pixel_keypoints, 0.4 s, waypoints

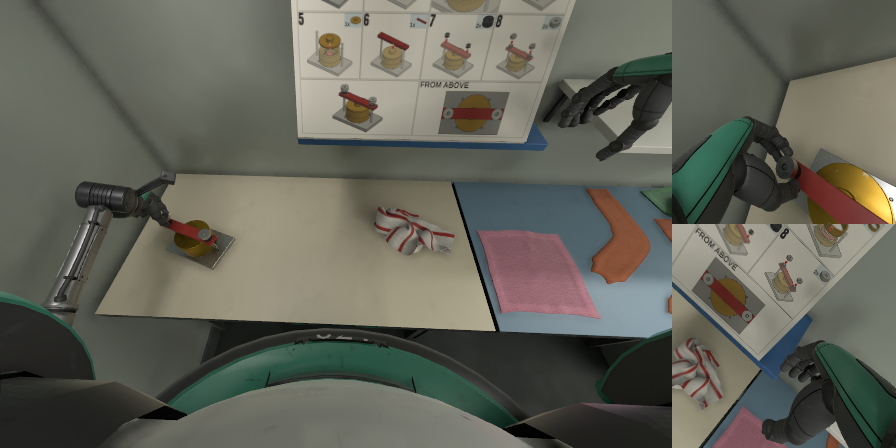R 394 -140 377, -1 55 83, -14 -83 54, 65, tips 15 7 124, 21 86 126, 4 86 125, -13 87 122, -28 89 109. L -471 -17 657, 1 56 83, 61 66 -45, 28, tips 15 -25 125, 24 -68 125, 6 -69 125, -9 -41 56, -22 -42 51. Base. Head 2 55. Camera 1430, 0 -55 -83

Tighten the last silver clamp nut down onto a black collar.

R839232500t500500500i500500500m500500500r500501500l500500500 L296445496334489514320488482t500500500i500500500m500501500r500502504l501501500 B500500500 E502501
